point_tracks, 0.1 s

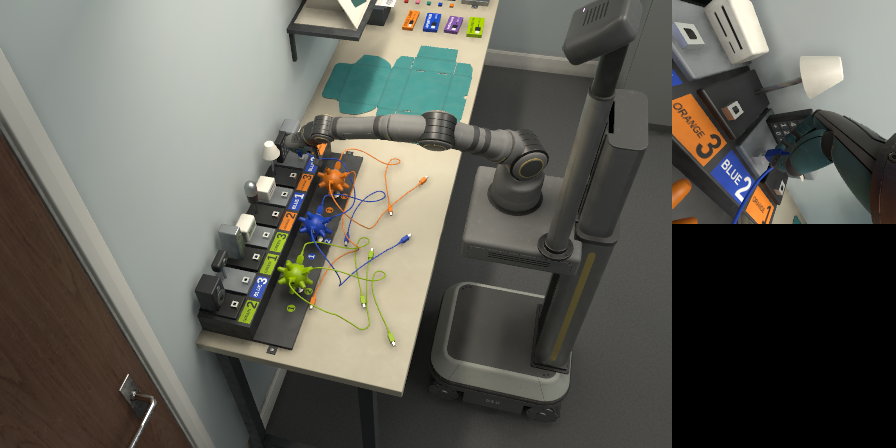R -107 -214 1974, 15 26 95, -96 -21 21, 1, tips 12 30 104, 13 49 105, 6 38 53. Base. Camera 1491, -7 -64 -77
0: (290.0, 134.9, 1.860)
1: (302.0, 151.3, 1.972)
2: (295.3, 150.0, 1.976)
3: (0.012, 0.030, 0.104)
4: (0.013, 0.049, 0.105)
5: (0.006, 0.038, 0.053)
base: (0.000, 0.000, 0.000)

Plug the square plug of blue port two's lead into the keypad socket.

0: (290.6, 134.9, 1.864)
1: (302.3, 151.4, 1.976)
2: (296.0, 150.0, 1.980)
3: (0.017, 0.063, 0.086)
4: (0.021, 0.017, 0.086)
5: (0.006, 0.038, 0.054)
